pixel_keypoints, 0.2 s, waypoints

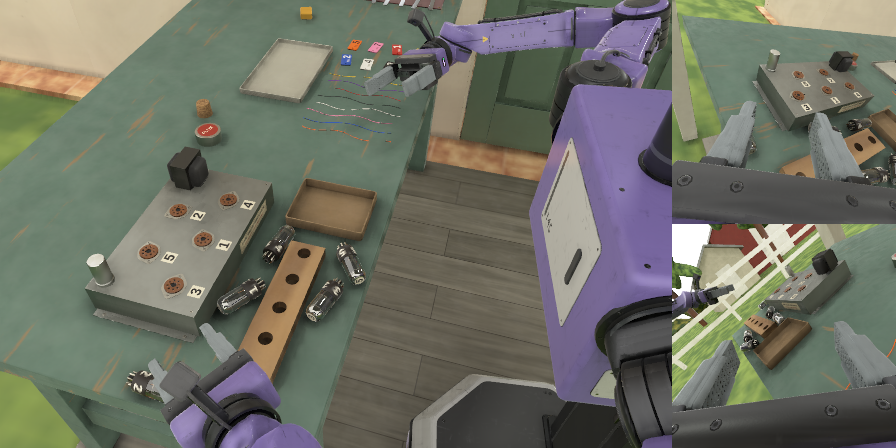R 103 -264 1050, -71 56 -44, -62 -20 76, 94. L -163 144 598, -57 -32 76, 77 -54 35, 54. Camera 697, 0 -69 -72

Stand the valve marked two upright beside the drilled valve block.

R592255500 L380732576351662570305735554
